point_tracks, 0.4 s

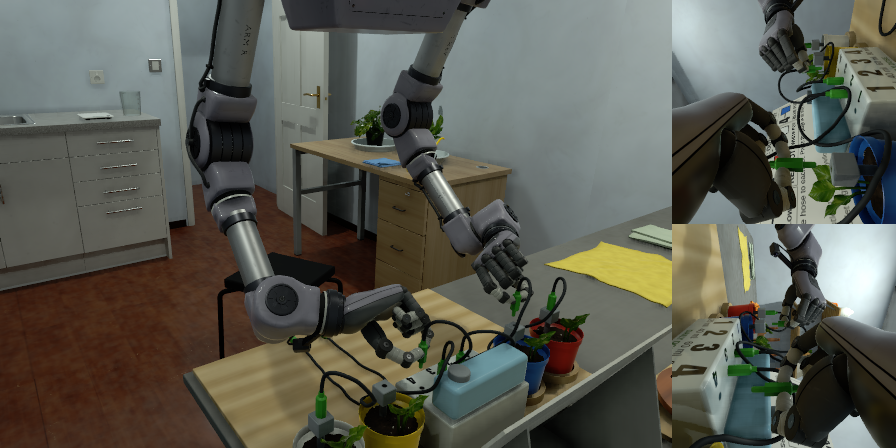R 132 180 706, 77 61 -21, 61 -58 55, 2, tips 14 32 109, 21 54 110, 5 45 62, -12 43 55, -28 40 51. L 293 125 795, 34 70 -62, 76 19 63, 1, tips 13 -33 108, 22 -54 109, 5 -45 63, -12 -43 55, -28 -40 51. Base. Camera 541, 1 -95 -32
0: (362.0, 295.9, 0.732)
1: (423.8, 355.4, 0.700)
2: (431.7, 344.1, 0.712)
3: (0.014, 0.032, 0.109)
4: (0.021, 0.054, 0.110)
5: (0.005, 0.045, 0.062)
6: (-0.012, 0.043, 0.055)
7: (-0.028, 0.040, 0.051)
10: (479.3, 246.2, 0.869)
11: (521.9, 301.8, 0.801)
12: (514.9, 300.6, 0.788)
13: (0.013, -0.033, 0.108)
14: (0.022, -0.054, 0.109)
15: (0.005, -0.045, 0.063)
16: (-0.012, -0.043, 0.055)
17: (-0.028, -0.040, 0.051)
base: (0.000, 0.000, 0.000)

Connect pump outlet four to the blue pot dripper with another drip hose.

0: (361.9, 315.1, 0.740)
1: (424.6, 372.7, 0.708)
2: (431.4, 362.4, 0.719)
3: (0.016, 0.044, 0.104)
4: (0.020, 0.044, 0.103)
5: (0.005, 0.044, 0.063)
6: (-0.012, 0.042, 0.056)
7: (-0.027, 0.040, 0.050)
10: (478.5, 255.2, 0.873)
11: (522.9, 309.0, 0.801)
12: (516.2, 308.0, 0.789)
13: (0.017, -0.047, 0.101)
14: (0.021, -0.041, 0.100)
17: (-0.027, -0.040, 0.051)
